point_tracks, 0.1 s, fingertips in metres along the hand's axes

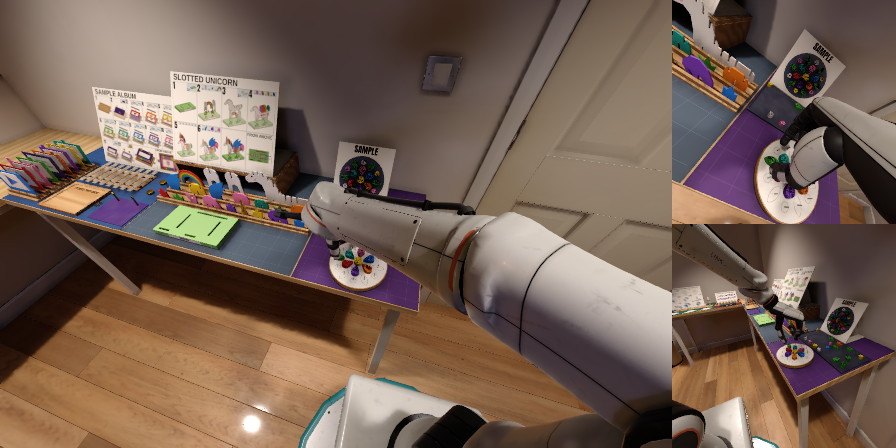R 11 62 703, -1 70 71, 31 -68 67, 22, tips 21 36 177, 22 96 178, 9 62 106, -14 57 94, -30 56 85. Camera 611, 0 -70 -71
0: (339.9, 214.0, 0.617)
1: (336.7, 250.3, 0.689)
2: (341.2, 239.4, 0.716)
3 thumb: (0.021, 0.036, 0.177)
4 index: (0.022, 0.096, 0.178)
5 middle: (0.009, 0.062, 0.106)
6 ring: (-0.014, 0.057, 0.094)
7 little: (-0.030, 0.056, 0.085)

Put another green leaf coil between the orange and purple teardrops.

0: (350.0, 207.0, 0.633)
1: (345.9, 243.7, 0.704)
2: (350.0, 232.4, 0.734)
3 thumb: (0.021, 0.034, 0.177)
4 index: (0.021, 0.099, 0.178)
